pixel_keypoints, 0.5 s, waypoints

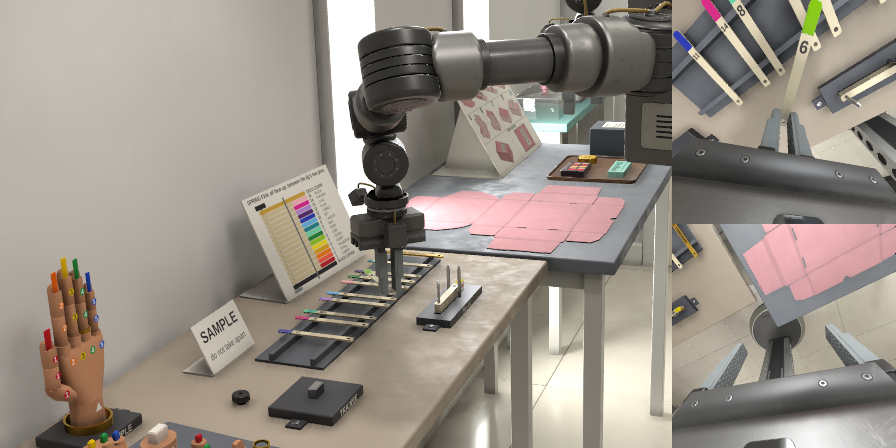R 476 -234 2051, 6 96 28, 61 -25 75, 110. L 87 100 1717, 5 96 27, 95 -13 28, 11. Camera 665, -6 -96 -28

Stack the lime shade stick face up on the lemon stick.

R744225500729327500758310500 L595463534604567529592566538
